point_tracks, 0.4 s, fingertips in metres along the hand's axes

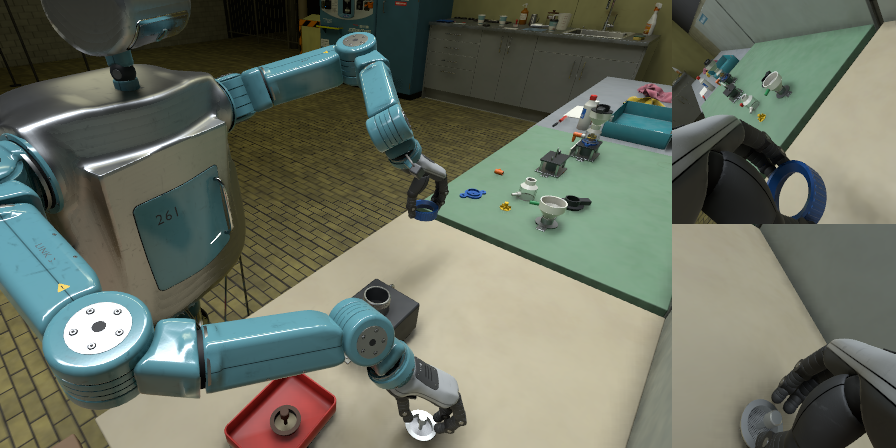R 135 296 591, 0 83 55, 99 8 -12, 30, tips 15 24 124, 21 69 126, 4 69 125. L 194 -35 845, 0 83 55, -85 29 -44, 50, tips 15 -14 125, 21 -79 125, 4 -78 125. Base. Camera 1450, 0 -83 -55
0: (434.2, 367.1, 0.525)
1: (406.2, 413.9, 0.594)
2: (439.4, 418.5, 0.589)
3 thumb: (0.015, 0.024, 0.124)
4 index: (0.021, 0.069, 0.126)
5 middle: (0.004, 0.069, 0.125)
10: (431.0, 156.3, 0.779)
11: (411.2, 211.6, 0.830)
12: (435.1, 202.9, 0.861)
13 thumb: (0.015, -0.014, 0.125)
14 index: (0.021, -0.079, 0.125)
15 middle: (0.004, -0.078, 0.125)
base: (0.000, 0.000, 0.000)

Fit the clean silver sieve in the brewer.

0: (434.2, 367.1, 0.525)
1: (409.8, 414.3, 0.594)
2: (435.8, 418.0, 0.589)
3 thumb: (0.015, 0.029, 0.124)
4 index: (0.021, 0.063, 0.126)
5 middle: (0.004, 0.064, 0.125)
10: (431.0, 156.3, 0.779)
11: (413.9, 210.6, 0.833)
12: (432.6, 203.8, 0.857)
13 thumb: (0.016, -0.039, 0.120)
14 index: (0.020, -0.061, 0.122)
15 middle: (0.005, -0.070, 0.123)
